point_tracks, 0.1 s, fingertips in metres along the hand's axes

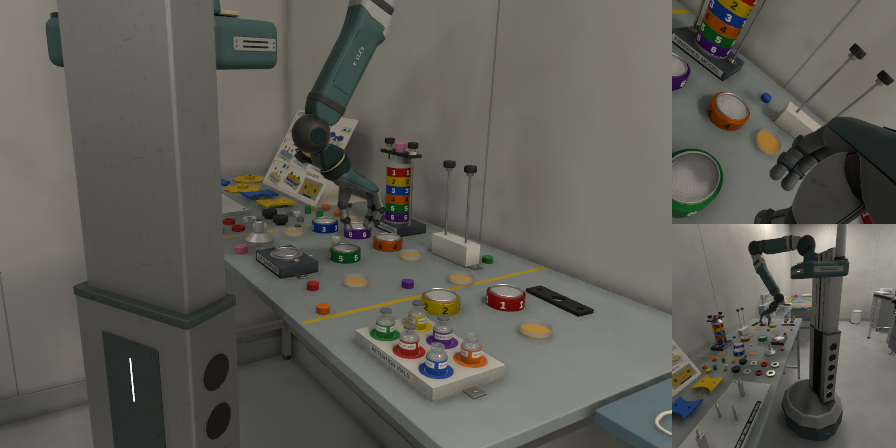R 49 1 1265, 0 95 32, 92 -12 38, 30, tips 15 24 125, 24 69 125, 7 69 125. Base. Camera 444, 1 -96 -27
0: (358.5, 169.2, 1.227)
1: (347.3, 224.8, 1.256)
2: (368.0, 222.0, 1.274)
3 thumb: (0.015, 0.024, 0.125)
4 index: (0.024, 0.069, 0.125)
5 middle: (0.007, 0.069, 0.125)
base: (0.000, 0.000, 0.000)

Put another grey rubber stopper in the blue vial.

0: (347.5, 164.8, 1.278)
1: (336.8, 218.6, 1.304)
2: (355.1, 215.2, 1.330)
